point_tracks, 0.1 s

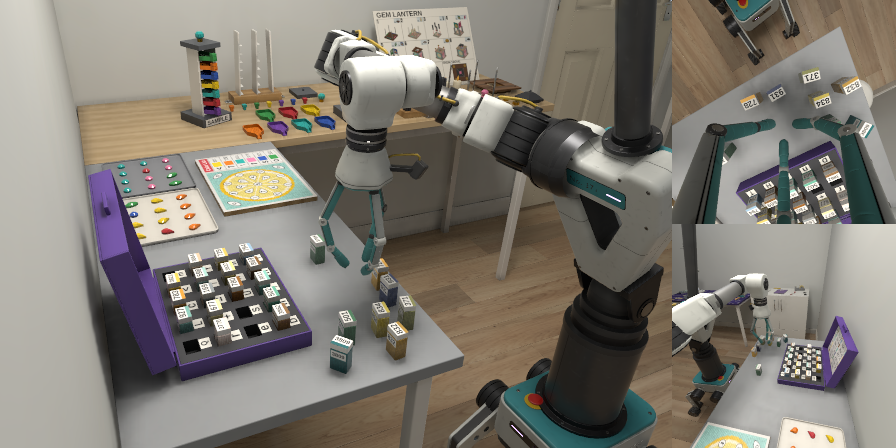R 37 62 918, -3 87 49, -57 39 -73, 30, tips 0 -21 200, 18 10 199, -18 10 200. Base. Camera 594, 3 -87 -49
0: (361.7, 195.1, 0.860)
1: (365.8, 254.2, 0.936)
2: (349.4, 267.3, 0.900)
3: (0.000, -0.021, 0.200)
4: (0.018, 0.010, 0.199)
5: (-0.018, 0.010, 0.200)
base: (0.000, 0.000, 0.000)

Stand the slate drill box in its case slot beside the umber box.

0: (393.7, 195.9, 0.867)
1: (395.6, 253.9, 0.945)
2: (380.7, 267.3, 0.909)
